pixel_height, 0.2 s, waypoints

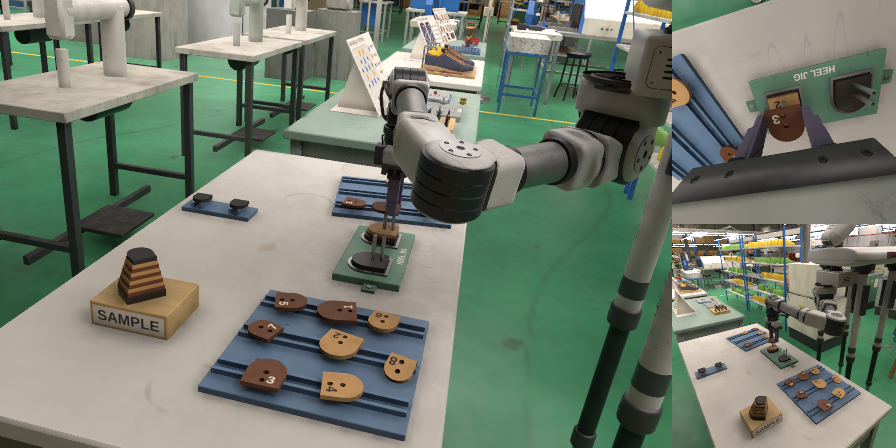R 143 402 1069, 1 100 0, -24 1 -97, 49. Base. Camera 494, 3 39 92, 100 -8 0

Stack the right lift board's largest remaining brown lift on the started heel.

R393204090500500500492 B500500500
